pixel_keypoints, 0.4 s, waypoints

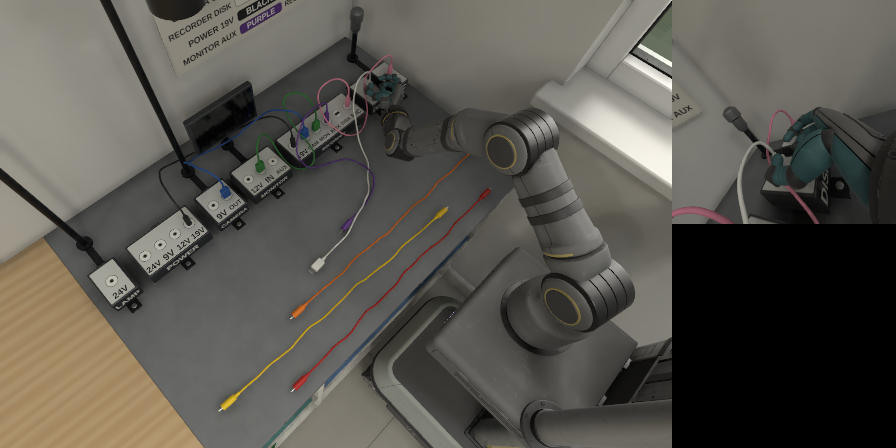R 92 -353 1049, -69 -57 44, 72 -60 35, 13, tips 15 22 90, 15 57 92, 6 37 63. Base. Camera 1655, 5 -44 -90

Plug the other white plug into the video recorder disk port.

R599315411548291409558276412t500499500i500500500m500500500
